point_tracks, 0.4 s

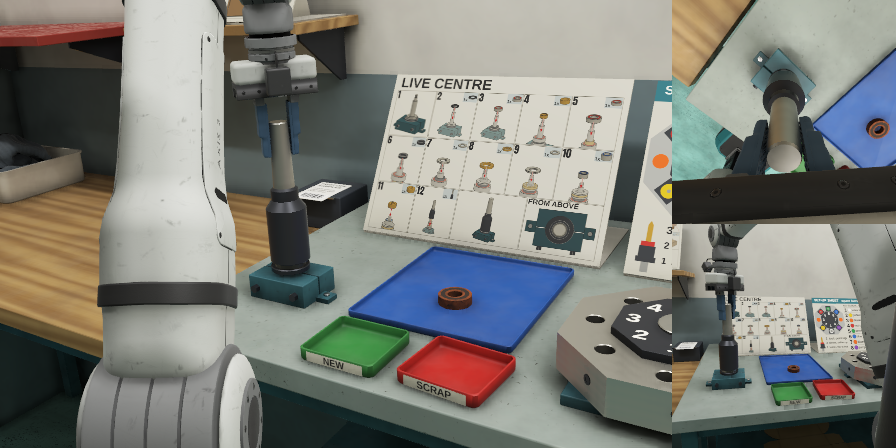R -78 -109 1014, 7 94 33, 97 -14 21, 28. Base. Camera 446, -6 -94 -32
0: (271.2, 58.8, 0.975)
1: (262.3, 147.6, 1.009)
2: (296.1, 143.6, 1.019)
base: (0.000, 0.000, 0.000)

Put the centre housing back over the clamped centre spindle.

0: (271.8, 59.6, 0.973)
1: (272.3, 147.1, 1.012)
2: (287.2, 145.9, 1.012)
